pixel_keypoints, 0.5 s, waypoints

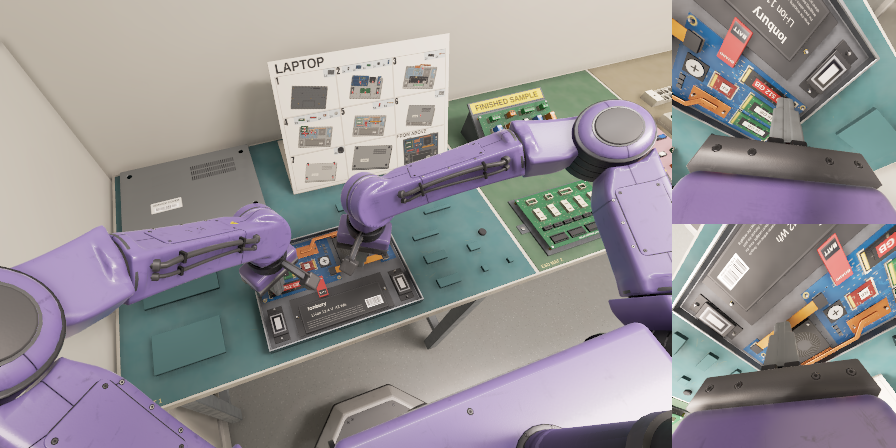R 50 73 751, -2 54 84, -98 -17 8, 0. L -120 125 717, -3 54 84, -66 63 -42, 0. Base. Camera 712, 2 -54 -84

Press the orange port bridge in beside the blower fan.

R527515533 L432557520 B500500500
